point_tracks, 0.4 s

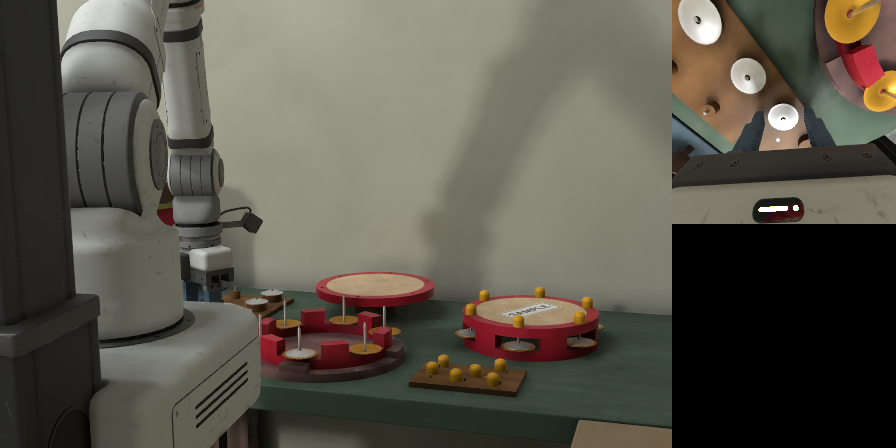R -193 149 1387, 2 99 17, 62 12 -78, 50. Base. Camera 397, -2 -99 -16
0: (197.7, 244.4, 1.367)
1: (189.4, 321.1, 1.414)
2: (214.2, 330.8, 1.360)
base: (0.000, 0.000, 0.000)

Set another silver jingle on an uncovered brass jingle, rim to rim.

0: (197.7, 243.9, 1.367)
1: (192.2, 321.7, 1.408)
2: (211.3, 329.1, 1.366)
